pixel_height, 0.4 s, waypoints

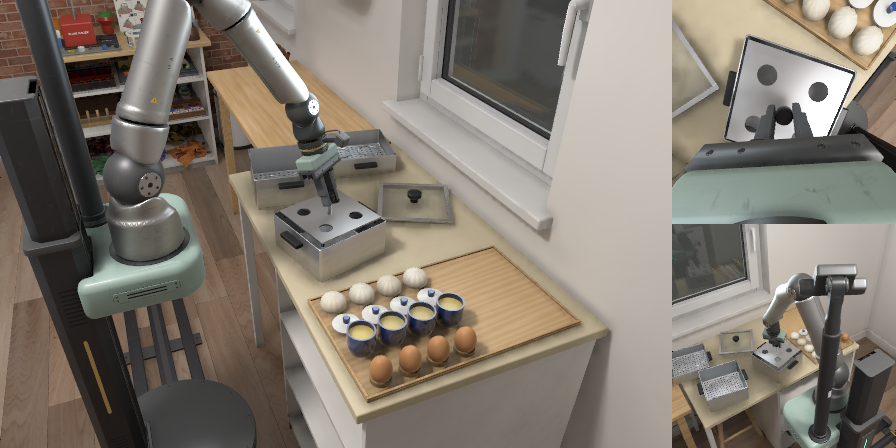R -20 688 1156, 26 95 -15, -50 0 -87, 23. Base. Camera 837, 0 55 84, 100 1 0

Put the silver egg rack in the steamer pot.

R329218090500500500490
